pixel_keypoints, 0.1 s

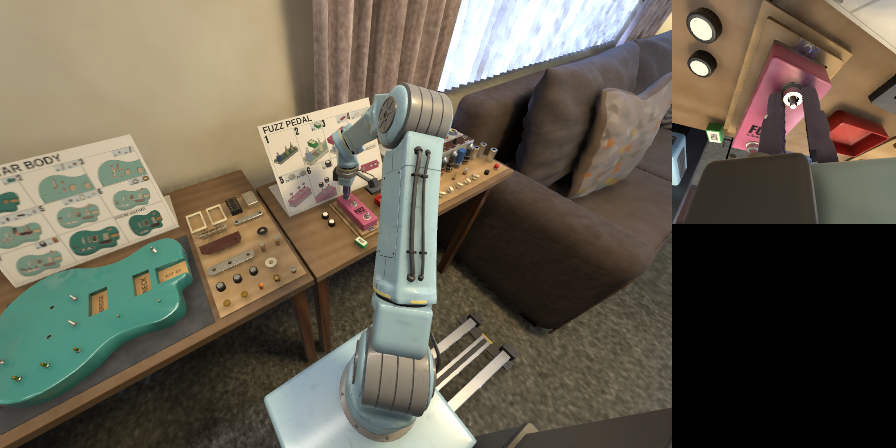R 35 -99 882, 0 69 73, 31 -69 65, 15. Camera 1446, 0 -68 -73

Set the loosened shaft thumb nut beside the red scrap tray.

R512409498512457503511452493
